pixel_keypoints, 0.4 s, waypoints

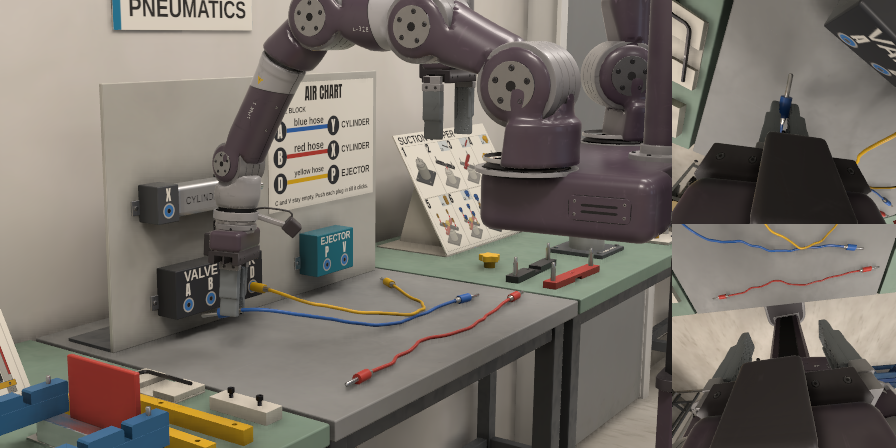R 177 -149 1593, 0 98 18, 54 -15 83, 94. L -161 129 1579, -6 99 13, 27 -11 96, 14. Base. Camera 488, 0 -98 -18

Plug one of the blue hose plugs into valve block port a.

R612242500 L395512503389617511381621521 B500500500
